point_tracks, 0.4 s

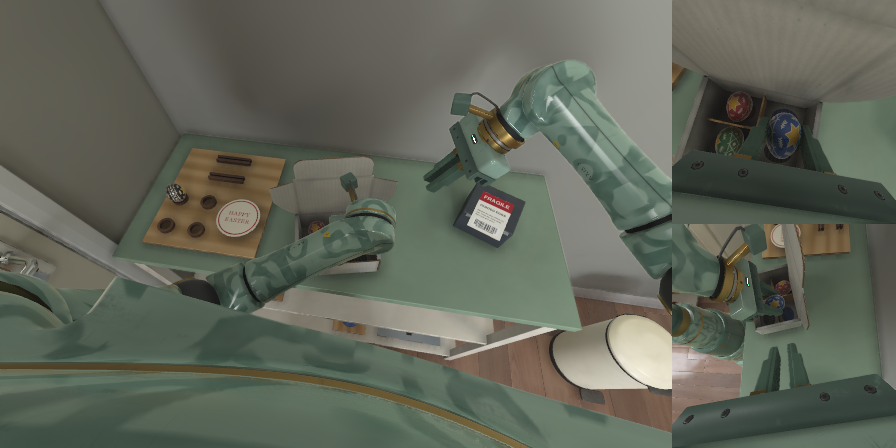R 181 -80 549, -52 45 73, -7 -87 49, 12. L 39 5 656, -5 0 100, 100 -6 5, 42. Base. Head 15 60. Camera 665, 0 -50 -87
0: (490.2, 137.8, 0.462)
1: (434.1, 187.3, 0.541)
2: (430.1, 173.5, 0.557)
10: (360.1, 225.8, 0.537)
11: (366.4, 224.4, 0.658)
12: (338.6, 226.0, 0.655)
base: (0.000, 0.000, 0.000)
head: (0.260, 1.048)

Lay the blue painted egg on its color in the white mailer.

0: (490.0, 137.8, 0.461)
1: (433.9, 187.3, 0.540)
2: (429.9, 173.5, 0.556)
10: (360.8, 225.0, 0.538)
11: (367.3, 223.3, 0.659)
12: (340.0, 225.0, 0.656)
